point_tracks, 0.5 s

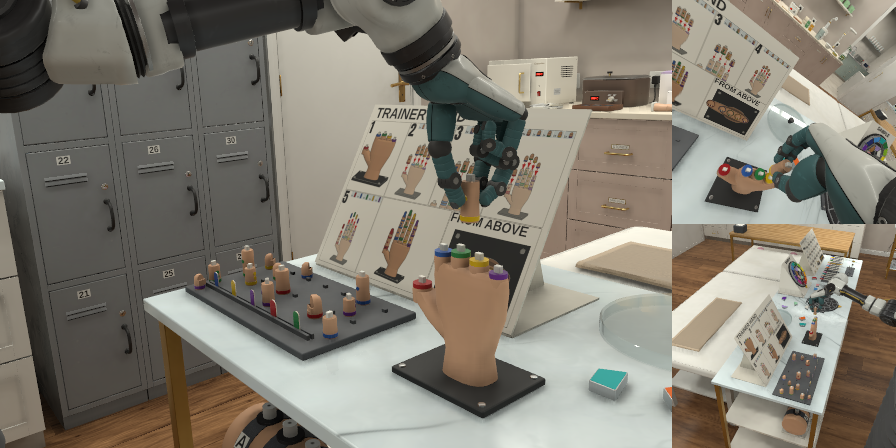R 133 -31 626, 4 97 24, 90 -14 41, 10, tips 15 34 124, 24 58 126, 6 60 125, -10 42 56, -22 42 51. Base. Camera 331, -5 -97 -24
0: (469.4, 68.2, 0.598)
1: (455.2, 193.6, 0.620)
2: (480.0, 190.1, 0.633)
3: (0.015, 0.034, 0.124)
4: (0.024, 0.058, 0.126)
5: (0.006, 0.060, 0.125)
6: (-0.010, 0.042, 0.056)
7: (-0.022, 0.042, 0.051)
base: (0.000, 0.000, 0.000)

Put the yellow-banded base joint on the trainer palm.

0: (478.8, 76.8, 0.586)
1: (468.6, 203.7, 0.611)
2: (485.0, 201.1, 0.619)
3: (0.017, 0.047, 0.120)
4: (0.022, 0.051, 0.123)
5: (0.006, 0.055, 0.123)
6: (-0.011, 0.043, 0.056)
7: (-0.021, 0.042, 0.051)
